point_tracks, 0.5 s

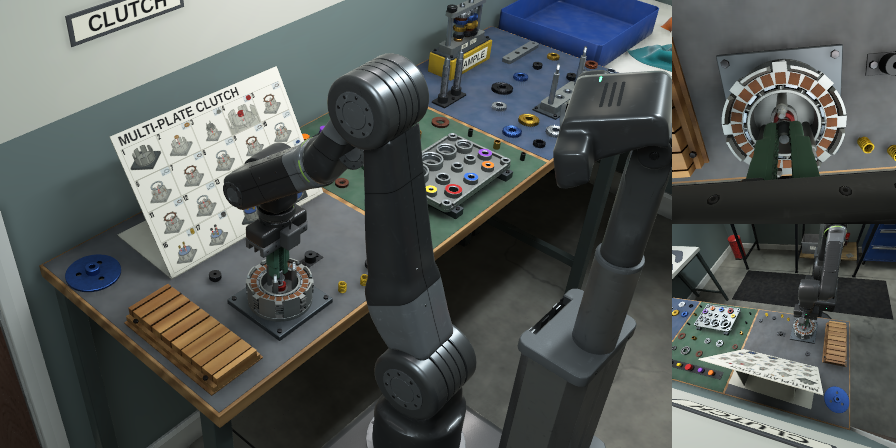R -108 83 1501, -2 79 62, 67 -45 59, 10. Base. Camera 1945, 2 -79 -62
0: (275.5, 216.8, 1.427)
1: (271.4, 271.7, 1.492)
2: (283.1, 263.8, 1.510)
base: (0.000, 0.000, 0.000)

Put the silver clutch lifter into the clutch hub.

0: (276.2, 221.6, 1.433)
1: (268.9, 277.9, 1.494)
2: (286.4, 266.3, 1.520)
